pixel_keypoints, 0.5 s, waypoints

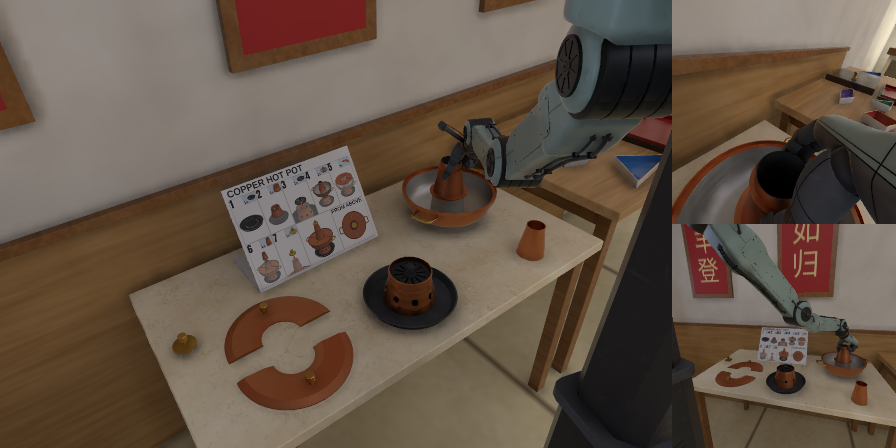R 366 -173 1500, -30 61 73, 58 -49 65, 62, tips 19 16 149, 31 97 150, 8 97 150, -13 48 76. Base. Camera 911, -6 -82 -57

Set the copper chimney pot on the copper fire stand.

R633369493610418497619405491t503538491i498480497m500480495r500501494 B500500500
